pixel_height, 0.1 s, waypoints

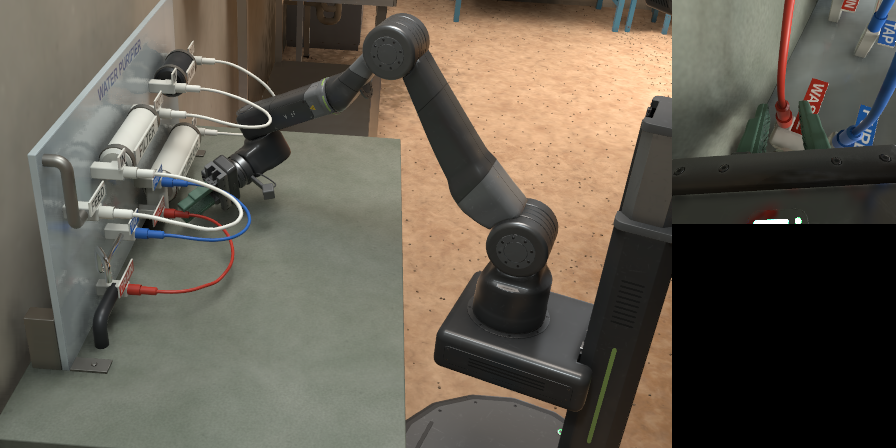R -259 835 1417, -68 33 -65, -2 -90 -44, 30. Base. Camera 890, 2 52 86, 100 -5 0

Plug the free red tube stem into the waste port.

R188208056500501500500 B500501500
